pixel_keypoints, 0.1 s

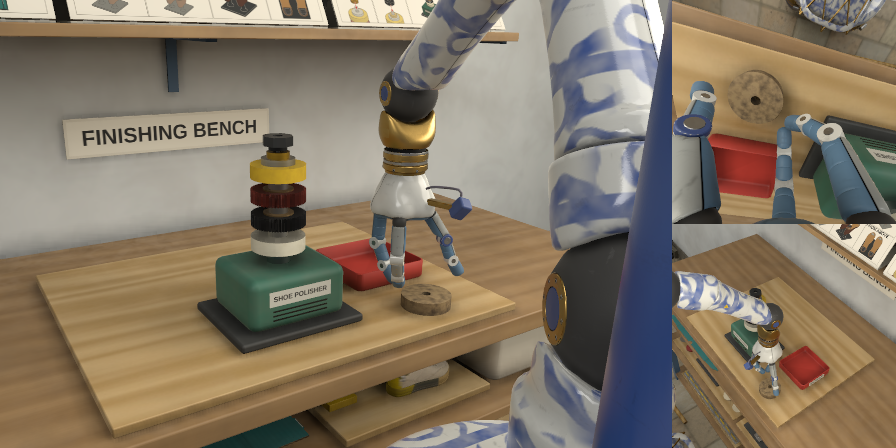R 90 71 874, -2 95 30, -95 7 -29, 57, tips 0 -89 144, 8 5 147, -8 5 147. Base. Camera 393, 2 -95 -30

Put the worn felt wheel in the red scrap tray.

R566458502586577501539585503t500501501i500500500m500500500 B500500500
